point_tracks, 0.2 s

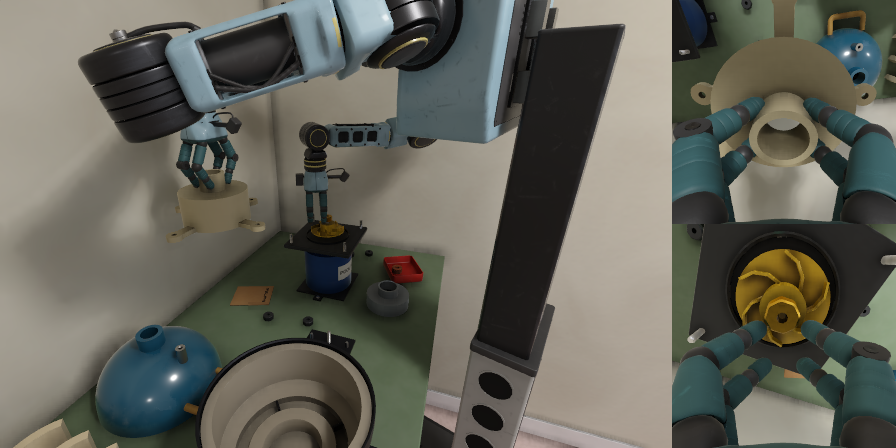R -54 -23 962, 1 91 40, 8 40 -91, 28, tips 19 -22 131, 19 22 131, -19 19 130, -19 -19 130. L -257 -92 704, 1 92 40, -46 36 -81, 30, tips 18 23 130, 19 -23 130, -19 -25 130, -19 24 130. Base. Camera 594, -1 -91 -40
0: (314.5, 173.4, 0.913)
1: (315.5, 211.6, 0.984)
2: (316.1, 218.0, 0.940)
3: (0.019, -0.022, 0.131)
4: (0.019, 0.022, 0.131)
5: (-0.019, 0.019, 0.130)
6: (-0.019, -0.019, 0.130)
10: (201.3, 118.1, 0.655)
11: (201.6, 181.6, 0.684)
12: (219.8, 175.5, 0.724)
13: (0.018, 0.023, 0.130)
14: (0.019, -0.023, 0.130)
15: (-0.019, -0.025, 0.130)
16: (-0.019, 0.024, 0.130)
base: (0.000, 0.000, 0.000)

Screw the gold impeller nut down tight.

0: (321.9, 174.5, 0.905)
1: (322.4, 213.0, 0.975)
2: (323.2, 219.5, 0.932)
5: (-0.019, 0.021, 0.131)
6: (-0.019, -0.021, 0.131)
10: (201.2, 117.5, 0.655)
11: (204.3, 180.0, 0.689)
12: (217.0, 175.8, 0.717)
13: (0.018, -0.003, 0.118)
14: (0.025, 0.016, 0.108)
15: (-0.013, 0.016, 0.107)
16: (-0.013, -0.016, 0.107)
